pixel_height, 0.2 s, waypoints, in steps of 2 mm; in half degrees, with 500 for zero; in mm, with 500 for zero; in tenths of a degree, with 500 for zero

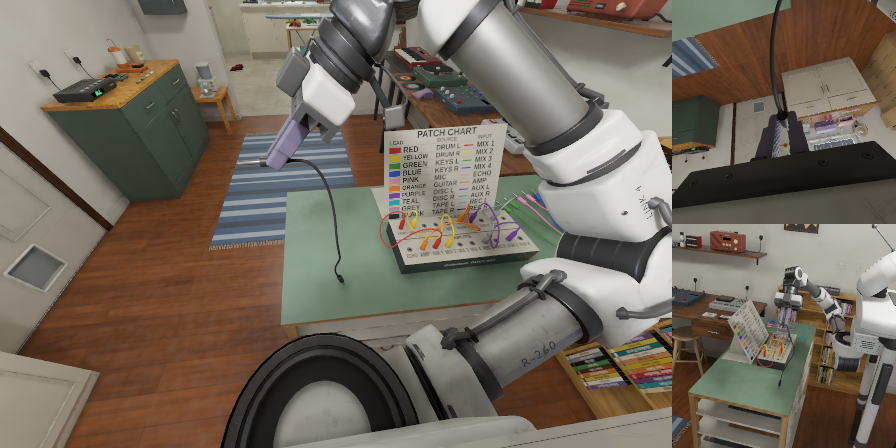R -79 166 272, -63 77 -8, 13 -1 -99, 13. Base. Camera 1358, 0 75 66, 100 0 0

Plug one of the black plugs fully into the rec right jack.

R278154596500499501487 B481482500
